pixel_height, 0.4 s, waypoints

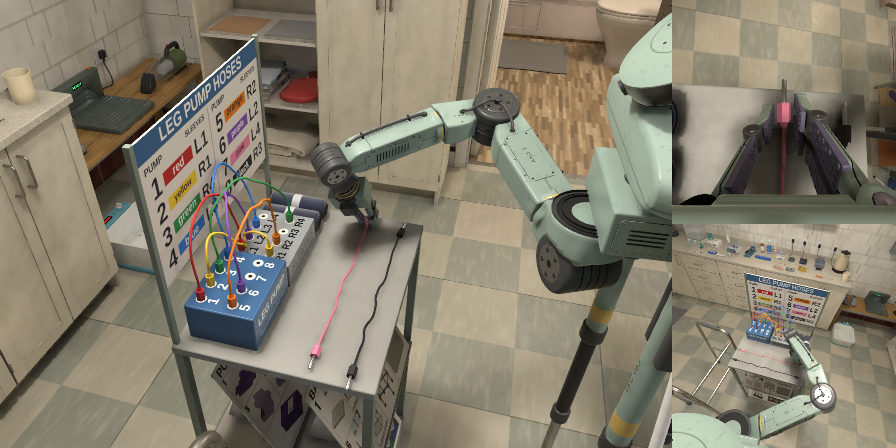R 67 833 1126, 34 84 42, 93 -24 -27, 22. Camera 858, 0 60 80, 100 1 0

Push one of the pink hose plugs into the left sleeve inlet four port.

R366216023500500499490
